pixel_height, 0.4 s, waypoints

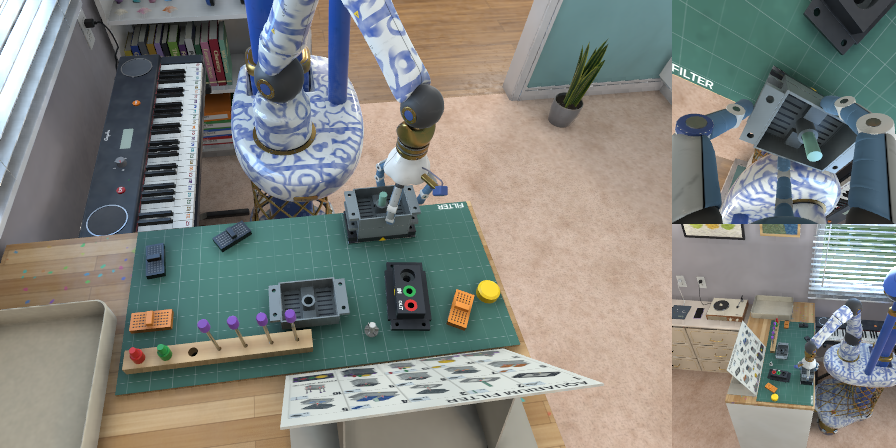R 149 776 634, -3 100 -1, -99 -3 -13, 89, tips 0 -47 147, 47 26 147, -49 28 147. Base. Camera 873, 2 81 59, 100 -2 0

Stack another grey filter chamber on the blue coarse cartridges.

R398199097500500500525t500483499i511507499m492505499 B500500500
